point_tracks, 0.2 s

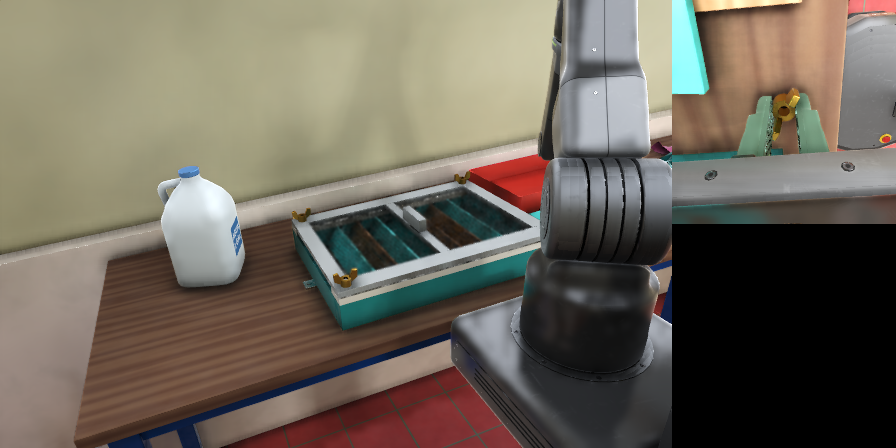R 489 56 931, 9 89 45, 34 40 -85, 18. Base. Camera 533, -9 -89 -45
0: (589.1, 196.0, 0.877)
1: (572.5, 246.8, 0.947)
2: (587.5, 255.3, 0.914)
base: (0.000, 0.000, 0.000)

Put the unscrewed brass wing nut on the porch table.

0: (588.4, 199.4, 0.879)
1: (575.4, 251.8, 0.942)
2: (583.2, 256.4, 0.925)
